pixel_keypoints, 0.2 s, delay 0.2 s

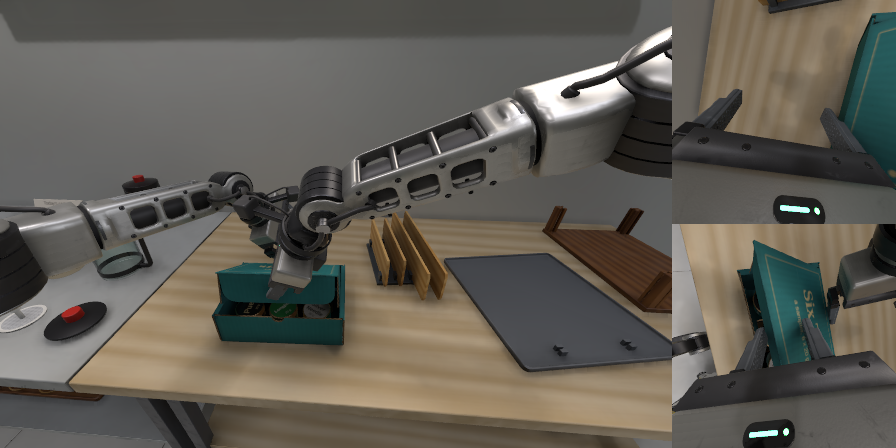R -101 93 433, -43 57 70, 4 -76 65, 50. L -98 40 607, 44 49 75, -3 84 -54, 110. Base. Camera 417, 0 -87 -49

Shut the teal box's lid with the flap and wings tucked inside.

R464524507438609502446552509 L427485501456562497462489504 B500500500
